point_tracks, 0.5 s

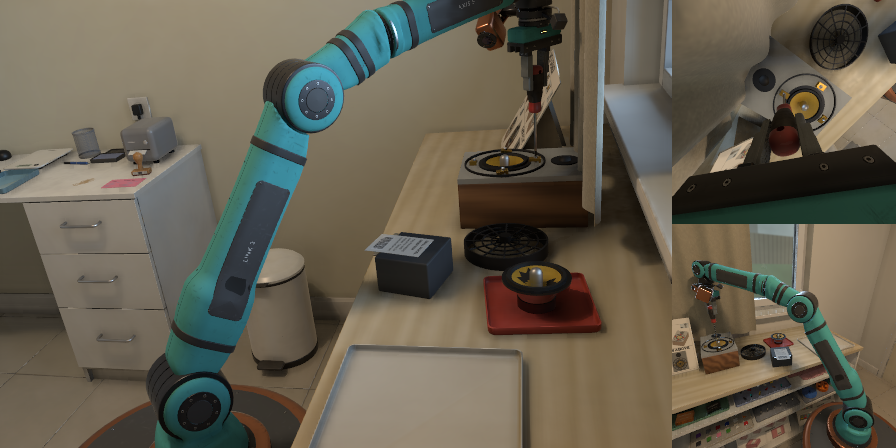R 424 -301 1421, 13 91 39, -85 31 -44, 31. Camera 641, -13 -91 -39
0: (533.4, 23.7, 1.374)
1: (542.8, 79.0, 1.432)
2: (525.5, 84.3, 1.410)

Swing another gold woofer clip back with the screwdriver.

0: (524.8, 15.8, 1.397)
1: (528.6, 70.9, 1.460)
2: (523.1, 75.3, 1.428)
